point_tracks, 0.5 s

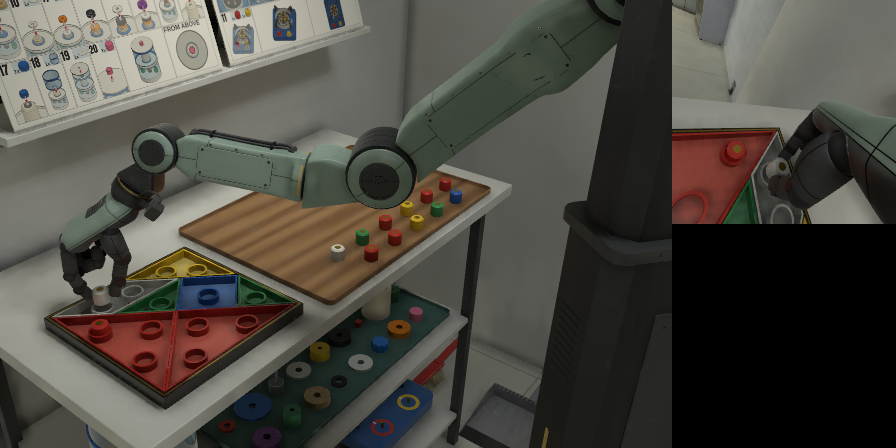R -385 106 1183, 1 88 48, -99 8 -14, 10, tips 20 36 148, 21 76 150, 9 54 76, -13 51 67. Base. Camera 718, 1 -88 -48
0: (86.8, 223.3, 1.126)
1: (108.8, 286.9, 1.186)
2: (89.6, 288.8, 1.181)
3: (0.020, 0.036, 0.148)
4: (0.021, 0.076, 0.150)
5: (0.009, 0.054, 0.076)
6: (-0.013, 0.051, 0.067)
base: (0.000, 0.000, 0.000)

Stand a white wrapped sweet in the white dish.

0: (88.1, 224.5, 1.128)
1: (105.6, 288.2, 1.187)
2: (93.0, 289.2, 1.184)
3: (0.020, 0.044, 0.146)
4: (0.022, 0.067, 0.147)
